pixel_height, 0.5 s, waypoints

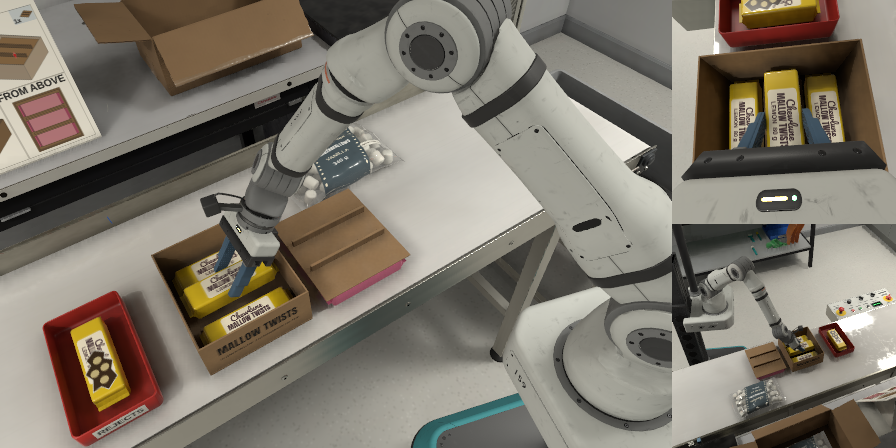R -220 716 509, -48 82 -31, -53 1 85, 51. Base. Camera 784, -4 75 66, 100 5 0

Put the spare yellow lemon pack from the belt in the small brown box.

R232286039500500500514 B500500500
